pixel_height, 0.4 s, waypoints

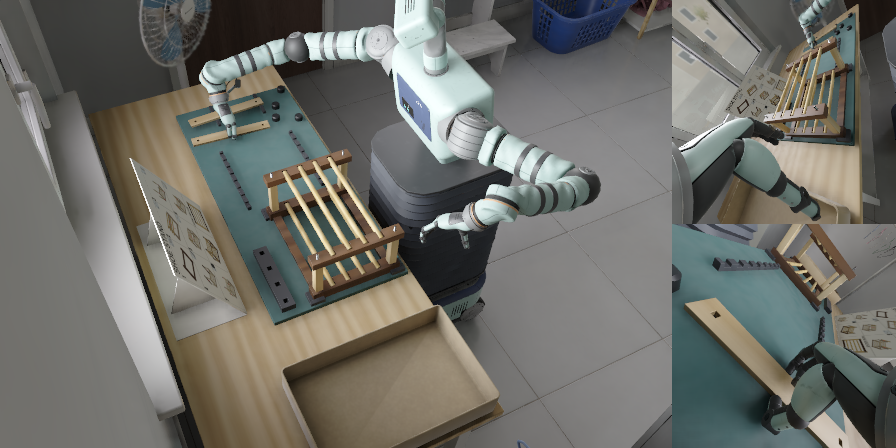R -325 1476 1626, 0 100 0, 37 0 -93, 20, tips 13 16 91, 14 60 91, 5 36 62. L 276 1208 969, 0 100 0, 97 0 -26, 81, tips 13 10 103, 18 -89 104, 3 -90 105. Base. Camera 1489, 1 76 64, 100 -1 0

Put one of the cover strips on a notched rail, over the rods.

R230133017500500500484t501510498i501489497m500500495 L445240281 B500500500
